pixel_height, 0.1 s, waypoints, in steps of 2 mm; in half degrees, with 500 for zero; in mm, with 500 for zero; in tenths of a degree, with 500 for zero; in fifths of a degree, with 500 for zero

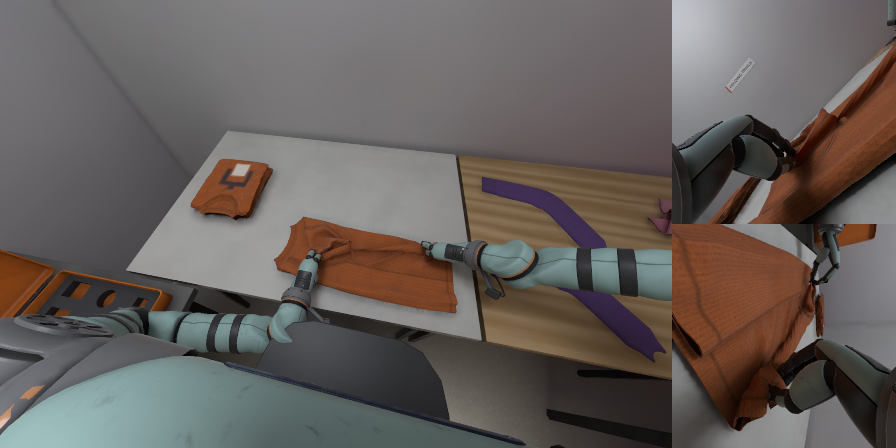R 259 558 275, 11 82 56, -98 0 20, 13, tips 13 28 104, 18 51 106, 2 55 107. L -62 555 242, 13 74 66, -14 67 -73, 0, tips 13 -38 103, 19 -49 106, 4 -42 103. Base. Head 12 52. Camera 1389, -2 84 54, 100 2 0

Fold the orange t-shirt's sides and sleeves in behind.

R434249415500500500534t500482500i499517499m501512499 L316260418499500501533t500524501i499487499m500483503 B500501500 E501499
